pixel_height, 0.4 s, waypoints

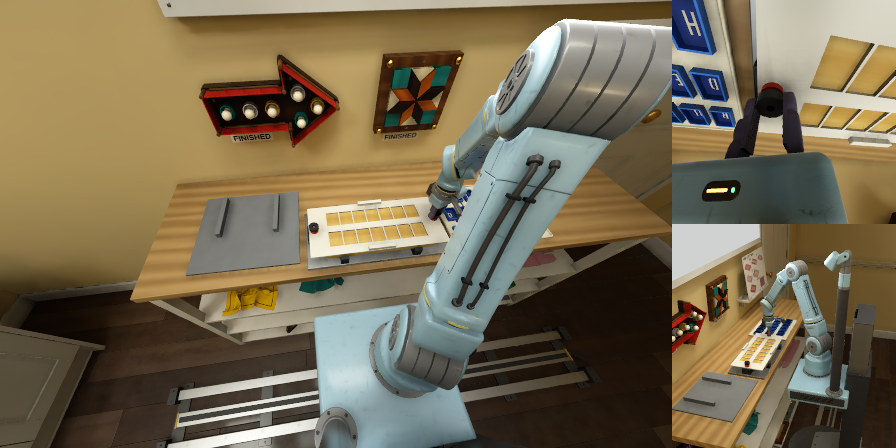R 298 535 436, 0 100 -1, -87 -1 -49, 27. Base. Camera 614, 0 80 60, 100 0 0

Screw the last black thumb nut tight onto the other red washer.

R431210079500607500473 B500500500
